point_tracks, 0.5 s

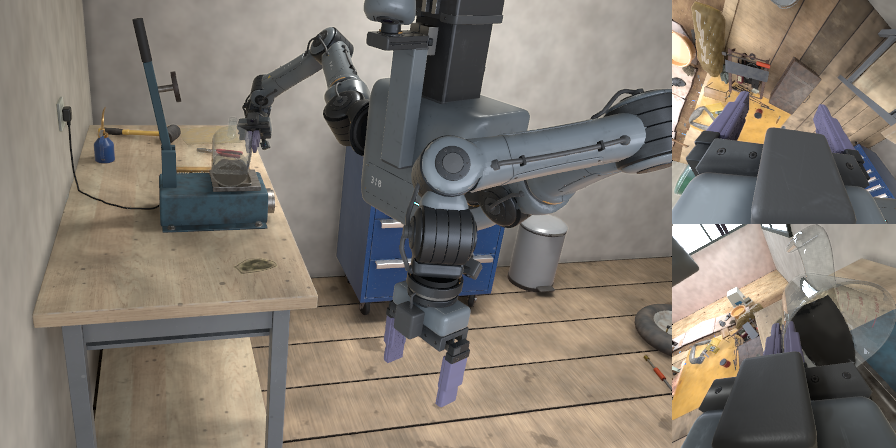R -243 -221 1839, -1 66 -75, -100 5 6, 7. L 112 200 861, -8 90 43, -58 -39 71, 94. Base. Camera 837, 8 -90 -43
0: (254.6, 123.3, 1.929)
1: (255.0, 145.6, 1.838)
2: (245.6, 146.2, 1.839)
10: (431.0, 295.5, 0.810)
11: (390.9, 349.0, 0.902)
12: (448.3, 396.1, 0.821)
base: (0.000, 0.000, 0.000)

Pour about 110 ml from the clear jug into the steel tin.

0: (254.4, 123.2, 1.929)
1: (253.6, 145.4, 1.838)
2: (246.7, 145.8, 1.839)
10: (430.7, 295.5, 0.810)
11: (390.7, 349.0, 0.902)
12: (448.1, 396.0, 0.821)
